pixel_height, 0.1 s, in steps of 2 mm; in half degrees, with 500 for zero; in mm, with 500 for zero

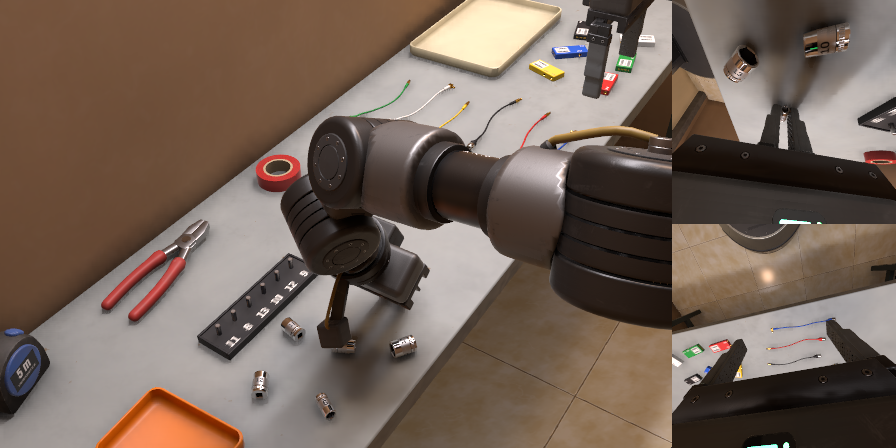R 318 486 854, 0 100 0, -59 0 -80, 110. L 27 613 599, 29 86 41, -82 0 57, 11. Camera 1429, -4 65 76, 100 6 0

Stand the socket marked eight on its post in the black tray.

R610065471 L391289408500500501489
